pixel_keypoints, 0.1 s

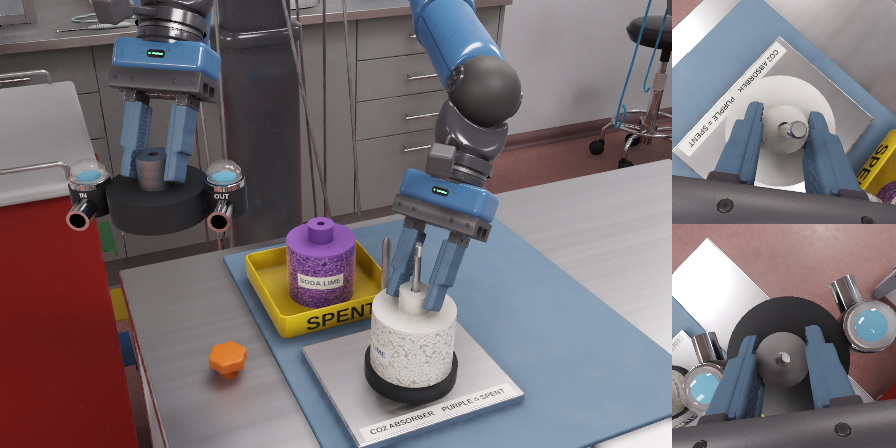R -179 -55 697, -12 99 -2, -97 -11 20, 35. L 84 72 746, -32 95 1, -81 -28 51, 34. Base. Camera 555, 0 -87 -49

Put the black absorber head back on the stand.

R334234501339416502299409499 L615438500547581508612617491 B500500500
